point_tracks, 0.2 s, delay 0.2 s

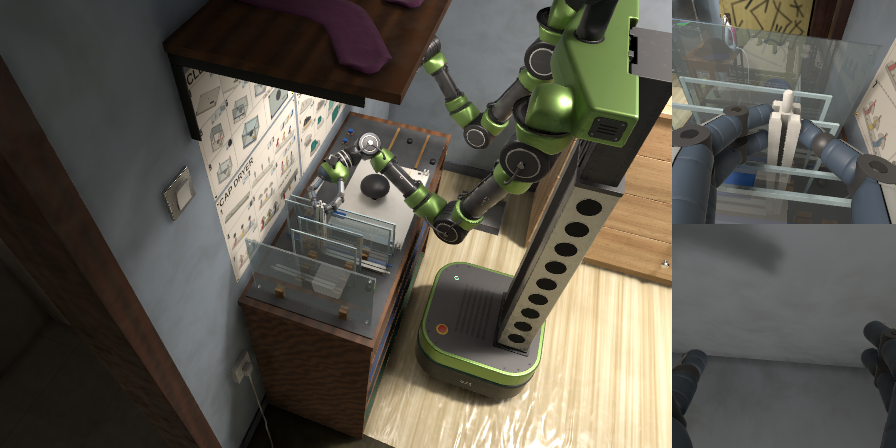R 214 -642 1919, -44 -48 76, -13 -80 -58, 123, tips 0 -71 145, 12 69 146, -12 69 146. L -40 -51 1453, -30 89 -35, -95 -24 20, 16, tips 0 17 145, 12 -16 146, -12 -16 146. Base. Camera 2105, 0 -65 -76
0: (409.3, 60.5, 1.828)
1: (392.9, 71.4, 1.961)
2: (390.3, 33.7, 1.878)
3: (0.000, -0.071, 0.145)
4: (0.012, 0.069, 0.146)
5: (-0.012, 0.069, 0.146)
10: (333.4, 169.4, 1.496)
11: (315.0, 203.7, 1.457)
12: (326.8, 206.6, 1.450)
13: (0.000, 0.017, 0.145)
14: (0.012, -0.016, 0.146)
15: (-0.012, -0.016, 0.146)
base: (0.000, 0.000, 0.000)

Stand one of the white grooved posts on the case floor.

0: (409.3, 60.5, 1.829)
1: (392.9, 71.4, 1.961)
2: (390.4, 33.8, 1.878)
3: (0.000, -0.070, 0.145)
10: (333.5, 171.5, 1.502)
11: (317.6, 206.2, 1.462)
12: (324.5, 208.0, 1.458)
13: (0.000, -0.007, 0.135)
14: (0.012, 0.004, 0.138)
15: (-0.012, 0.004, 0.137)
